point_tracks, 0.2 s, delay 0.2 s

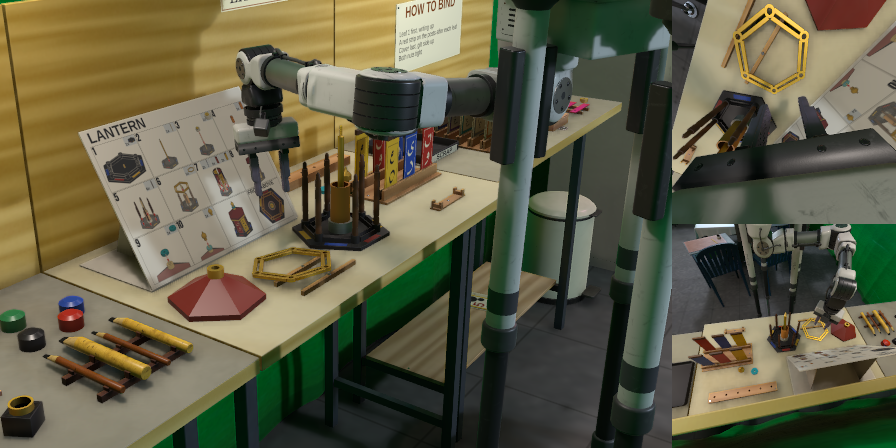R -118 -69 1575, 8 93 35, -96 16 -22, 40. Base. Camera 677, 0 -93 -38
0: (263.9, 122.0, 1.533)
1: (286.8, 183.2, 1.581)
2: (254.9, 188.2, 1.568)
base: (0.000, 0.000, 0.000)

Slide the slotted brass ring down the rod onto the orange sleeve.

0: (248.2, 151.4, 1.508)
1: (272.6, 214.4, 1.546)
2: (239.5, 217.6, 1.545)
